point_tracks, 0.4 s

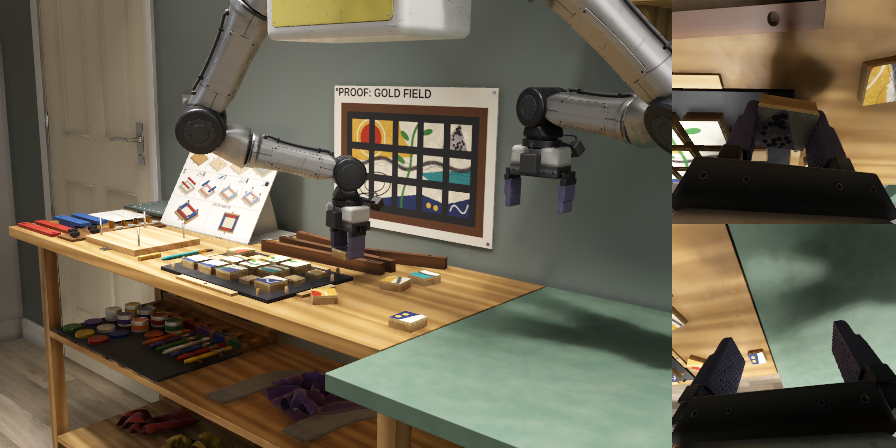R 372 -40 1390, -1 98 19, 72 14 -68, 94. L 26 59 1668, 0 98 19, 59 16 -79, 49. Base. Camera 446, 0 -98 -19
0: (541.1, 136.0, 1.366)
1: (510.0, 197.8, 1.428)
2: (566.0, 205.2, 1.351)
10: (346.8, 195.9, 1.645)
11: (356.2, 252.5, 1.641)
12: (337.2, 246.7, 1.695)
base: (0.000, 0.000, 0.000)

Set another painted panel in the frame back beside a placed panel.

0: (541.0, 136.0, 1.366)
1: (510.0, 197.9, 1.428)
2: (566.1, 205.2, 1.351)
10: (316.8, 199.9, 1.641)
11: (326.4, 255.9, 1.643)
12: (307.8, 251.4, 1.684)
